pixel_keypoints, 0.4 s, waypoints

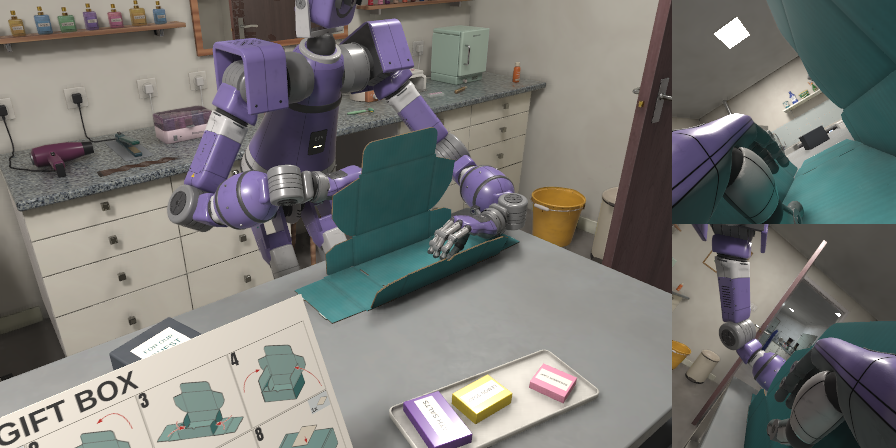R 69 -49 1220, 55 56 61, 67 -74 8, 21, tips 15 29 124, 21 64 126, 4 65 125, -12 64 122. L 230 71 1197, -61 79 -5, 51 45 73, 44, tips 16 -21 121, 21 -80 125, 4 -80 125, -12 -81 122. Base. Camera 1467, -3 -90 -44

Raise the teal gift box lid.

R529438467542510463557490468t500500500i500500500m500500500r500501500 L635489505609562511595541499t497518500i500500500m500501500r500500500 B500500500
